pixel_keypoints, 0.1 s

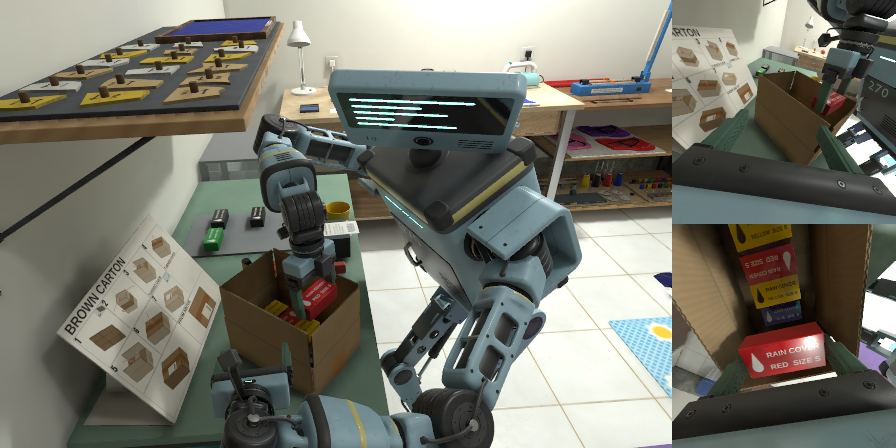R -42 159 924, 11 88 46, 59 -43 68, 94. L -141 228 757, -13 -28 95, 99 -10 11, 95. Base. Camera 802, -4 -86 -51

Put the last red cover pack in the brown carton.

R473576538464665539494623532 L415762501
